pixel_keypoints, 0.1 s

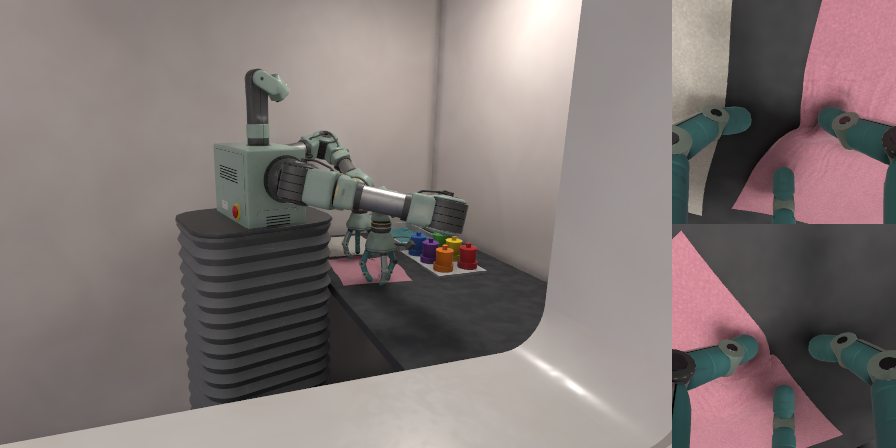R 133 166 1416, -1 97 23, -78 14 -61, 44, tips 0 -30 147, 26 15 147, -26 15 147. L 80 103 1635, -1 97 25, 89 12 -44, 57, tips 0 37 147, 31 -18 147, -31 -18 147. Base. Camera 1396, 1 -97 -24

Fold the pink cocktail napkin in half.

R543524501551577503534585499t500499500i500500500m497500502 L522494501533546500511541503t500500500i500500500m500500500 B500500500
